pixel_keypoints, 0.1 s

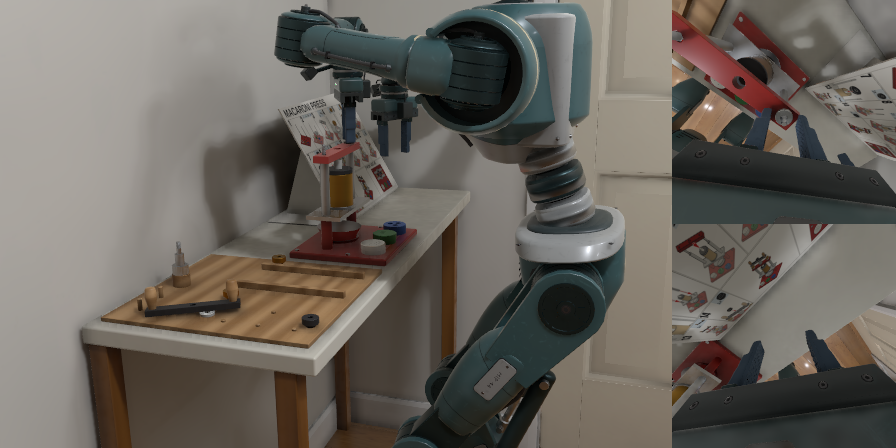R 139 -177 1811, 3 96 26, 76 -19 62, 59. L 27 -185 1599, 2 97 26, -12 -25 96, 36. Base. Camera 455, -3 -97 -26

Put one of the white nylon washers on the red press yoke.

R557311500 L510268496509352496513357496 B500500500
